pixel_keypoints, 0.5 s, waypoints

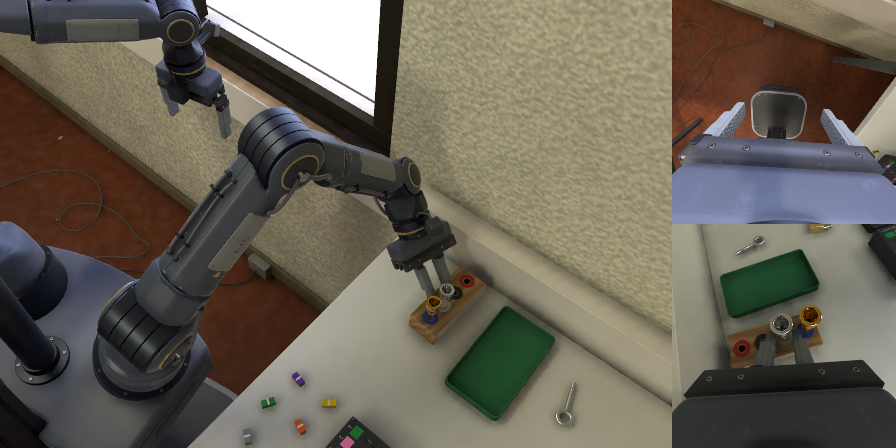R 188 123 1186, 38 89 24, -83 44 -33, 24. L -255 -195 1226, 0 60 80, 87 39 -30, 110. Camera 1092, 0 -60 -80

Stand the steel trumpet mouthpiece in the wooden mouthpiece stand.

R563445477602524481573549475 L352267500392361500336325500
